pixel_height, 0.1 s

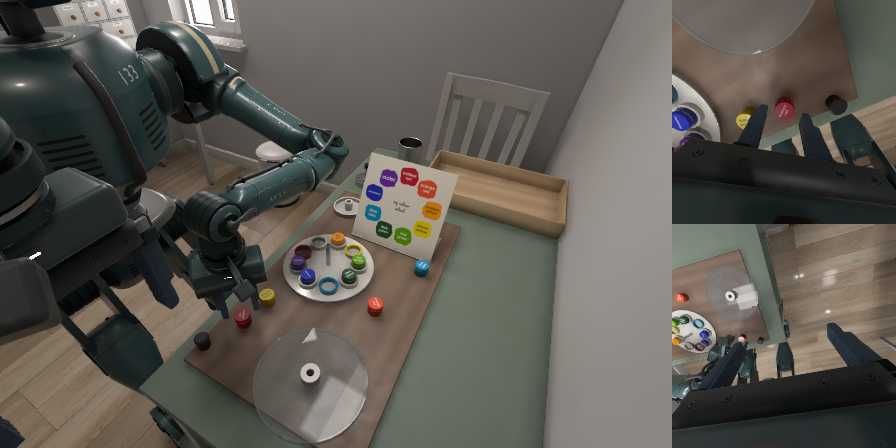R -175 228 127, 0 100 0, -49 0 -87, 110. L -172 505 367, 0 100 0, -94 0 -34, 43. Base. Camera 566, 0 64 76, 100 0 0

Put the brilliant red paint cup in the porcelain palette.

R093350338 L240310049 B500500500
